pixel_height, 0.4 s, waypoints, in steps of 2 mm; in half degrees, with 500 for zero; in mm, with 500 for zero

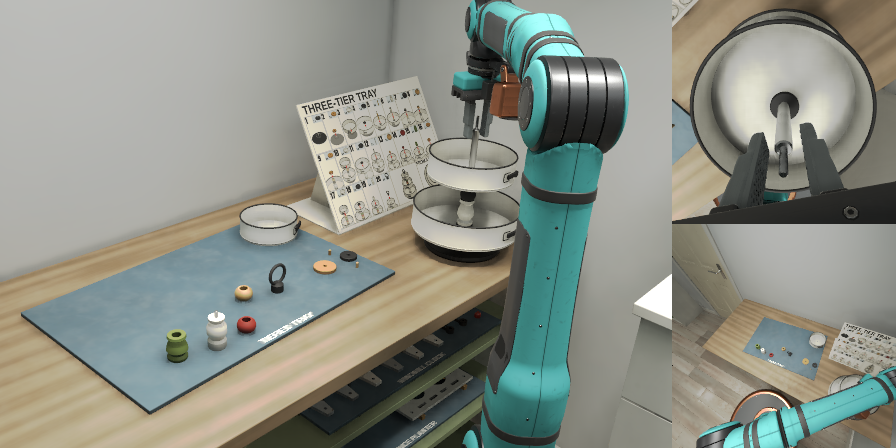R 309 482 1466, 0 100 0, 94 0 35, 28. Camera 1497, 2 43 90, 100 -4 0

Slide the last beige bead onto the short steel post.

R469096545503490501500
